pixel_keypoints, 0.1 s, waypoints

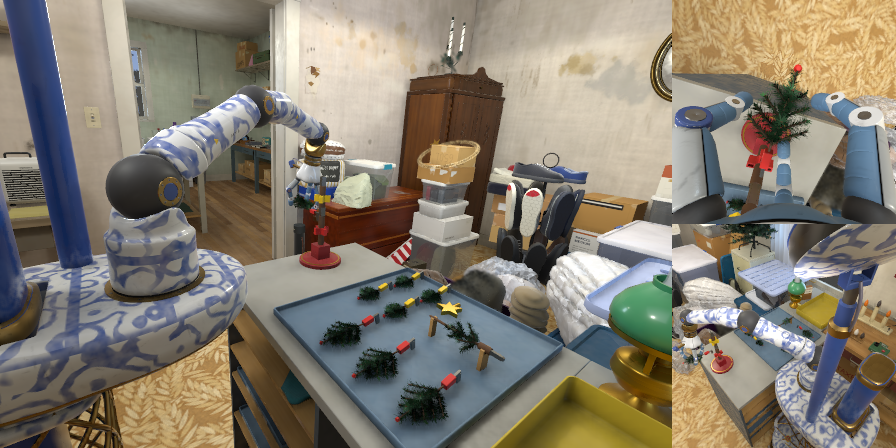R -115 -77 1182, -22 87 44, 90 1 43, 75, tips 0 -48 147, 38 21 146, -40 23 146. Base. Camera 456, 5 -95 -29

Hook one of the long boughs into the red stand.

R475420500458466503479468498t500508499i493496499m507493499 B500500500
